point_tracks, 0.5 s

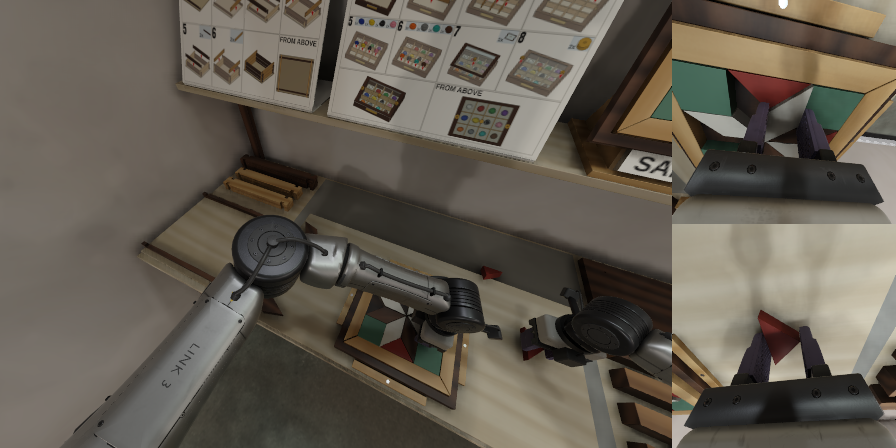R 467 280 517, 0 63 78, 93 28 -23, 38. L 211 250 524, 0 63 78, -43 70 -57, 37. Base. Head 5 51. Camera 618, 0 -63 -78
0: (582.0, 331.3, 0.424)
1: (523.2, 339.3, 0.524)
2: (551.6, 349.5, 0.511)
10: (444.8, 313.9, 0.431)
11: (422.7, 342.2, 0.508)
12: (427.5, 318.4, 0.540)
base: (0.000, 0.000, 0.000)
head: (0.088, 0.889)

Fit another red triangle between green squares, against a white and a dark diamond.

0: (582.0, 331.3, 0.424)
1: (525.5, 340.1, 0.523)
2: (549.2, 348.6, 0.512)
10: (444.8, 313.8, 0.431)
11: (422.1, 345.6, 0.503)
12: (428.1, 315.5, 0.545)
